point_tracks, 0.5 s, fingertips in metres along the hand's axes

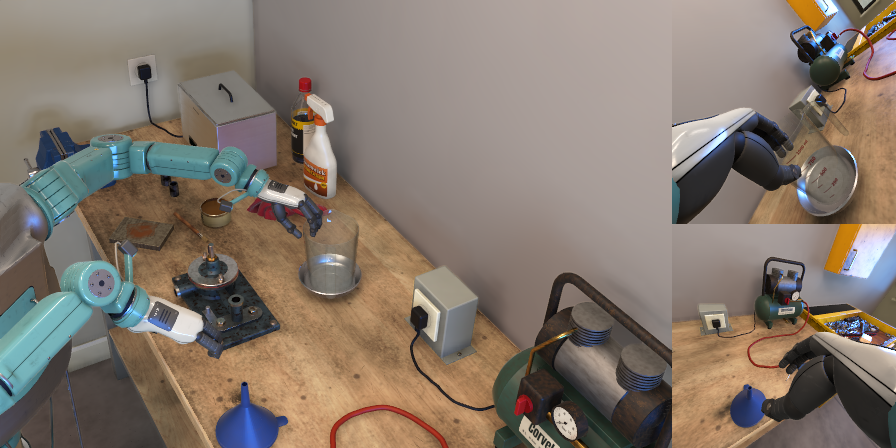R -231 188 1358, 12 45 89, 93 26 -26, 53, tips 15 13 124, 21 81 126, 4 82 125. L -68 16 1852, 41 79 45, -87 20 44, 23, tips 16 -27 124, 23 -65 125, 6 -65 125. Camera 1269, 2 -80 -60
0: (172.2, 312.5, 1.251)
1: (174.1, 331.4, 1.367)
2: (213.6, 344.8, 1.348)
3 thumb: (0.015, 0.013, 0.124)
4 index: (0.021, 0.081, 0.126)
5 middle: (0.004, 0.082, 0.125)
10: (281.0, 186.5, 1.798)
11: (296.3, 232.0, 1.862)
12: (312.9, 228.2, 1.843)
13 thumb: (0.016, -0.027, 0.124)
14 index: (0.023, -0.065, 0.125)
15 middle: (0.006, -0.065, 0.125)

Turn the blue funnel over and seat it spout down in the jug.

0: (192.0, 351.3, 1.289)
1: (205.0, 344.4, 1.411)
2: (230.8, 351.9, 1.401)
3 thumb: (0.016, 0.025, 0.123)
4 index: (0.021, 0.071, 0.124)
5 middle: (0.004, 0.076, 0.125)
10: (285.0, 161.9, 1.766)
11: (295.7, 211.6, 1.826)
12: (315.7, 207.3, 1.806)
13 thumb: (0.015, -0.024, 0.124)
14 index: (0.022, -0.069, 0.125)
15 middle: (0.004, -0.069, 0.125)
